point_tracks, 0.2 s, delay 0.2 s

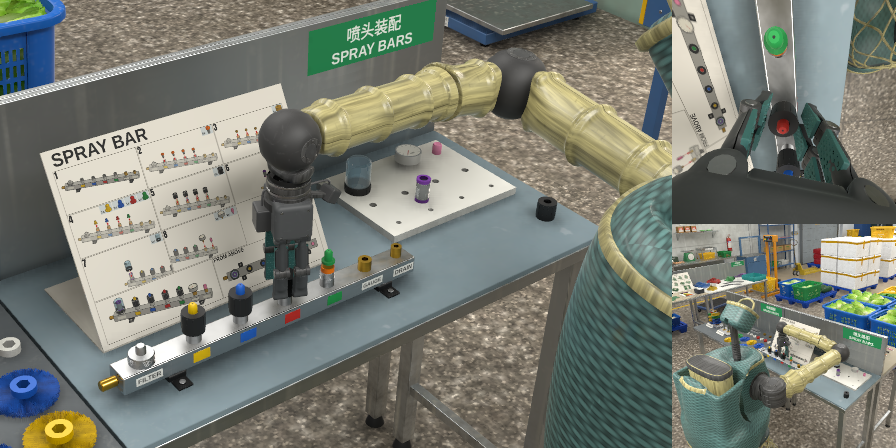R -75 78 1664, -5 84 54, 28 53 -80, 41. Base. Camera 1050, 4 -84 -54
0: (286.8, 207.3, 1.598)
1: (279.9, 264.0, 1.688)
2: (289.8, 287.5, 1.639)
base: (0.000, 0.000, 0.000)

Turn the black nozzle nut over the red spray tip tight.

0: (286.6, 206.4, 1.598)
1: (281.1, 266.6, 1.681)
2: (288.1, 283.1, 1.646)
